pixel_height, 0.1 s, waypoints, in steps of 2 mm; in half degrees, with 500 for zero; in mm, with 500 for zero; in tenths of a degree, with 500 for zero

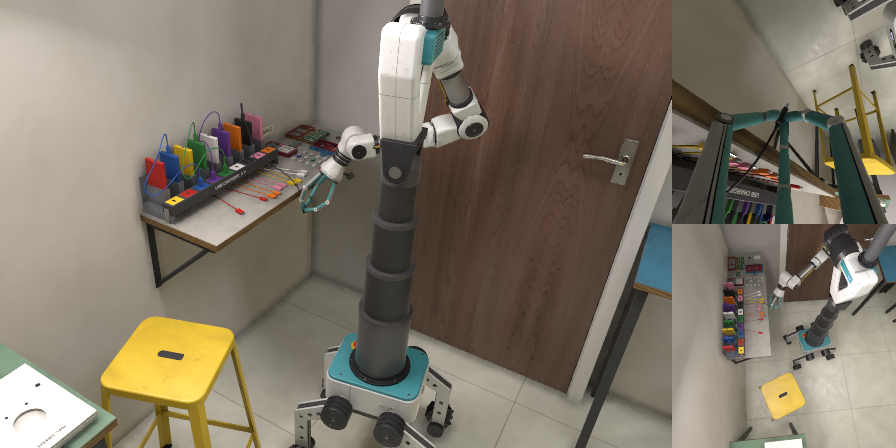R -66 974 1698, -54 84 -9, 1 -10 -100, 4, tips 0 -12 199, 5 3 198, -5 3 198. Base. Camera 1737, 2 52 85, 100 -4 0

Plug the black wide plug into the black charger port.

R304207381500501500508t500523491i493483494m507483494 B500500500
